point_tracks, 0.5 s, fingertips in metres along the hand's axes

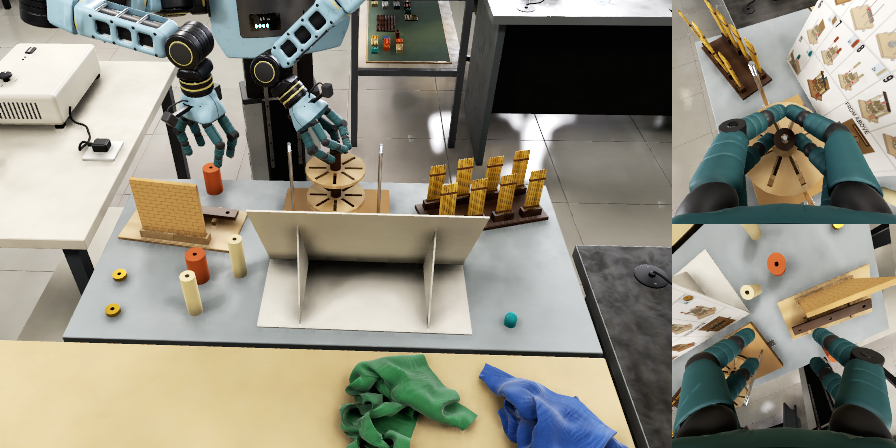R -252 -146 1230, 2 75 66, -84 -34 42, 59, tips 19 -38 131, 19 38 131, -19 38 131, -19 -38 131. L 7 -159 1322, 64 74 21, -46 59 -66, 0, tips 19 8 130, 19 -5 130, -19 -17 131, -19 19 131. Base. Camera 1754, -1 -76 -65
0: (198.1, 95.5, 1.151)
1: (223.3, 155.4, 1.214)
2: (192.9, 143.6, 1.247)
3 thumb: (0.019, -0.038, 0.131)
4 index: (0.019, 0.038, 0.131)
5 middle: (-0.019, 0.038, 0.131)
6 ring: (-0.019, -0.038, 0.131)
10: (301.4, 104.6, 1.297)
11: (336.2, 150.7, 1.315)
12: (340.5, 145.9, 1.328)
13 thumb: (0.019, 0.008, 0.130)
14 index: (0.019, -0.005, 0.130)
15 middle: (-0.019, -0.017, 0.131)
16 ring: (-0.019, 0.019, 0.131)
base: (0.000, 0.000, 0.000)

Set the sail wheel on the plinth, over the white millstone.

0: (198.2, 95.5, 1.152)
1: (223.4, 155.4, 1.214)
2: (192.9, 143.5, 1.247)
3 thumb: (0.019, -0.039, 0.131)
10: (302.2, 115.3, 1.314)
11: (336.1, 161.0, 1.333)
12: (340.5, 156.1, 1.346)
13 thumb: (0.019, 0.006, 0.130)
14 index: (0.019, -0.001, 0.129)
15 middle: (-0.019, -0.012, 0.129)
16 ring: (-0.019, 0.014, 0.129)
